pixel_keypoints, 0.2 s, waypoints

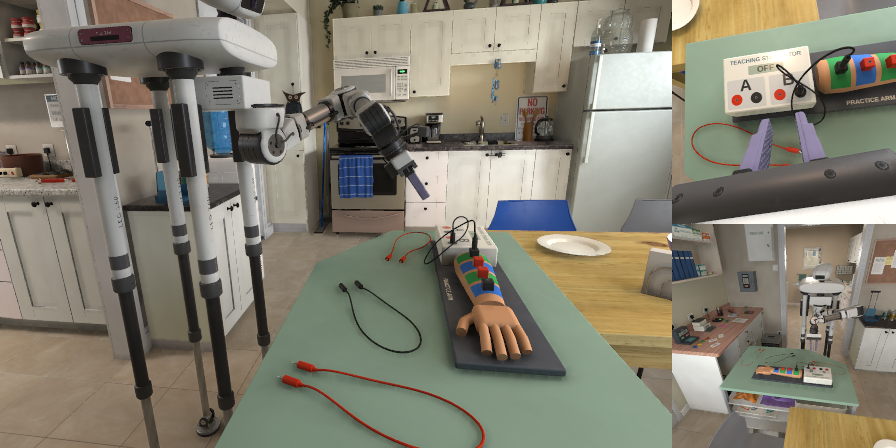R 223 -80 994, 57 80 16, -8 25 -97, 29. Base. Camera 392, -3 -96 -27

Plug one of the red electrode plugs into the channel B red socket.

R568387492579449506586454507 B500500500
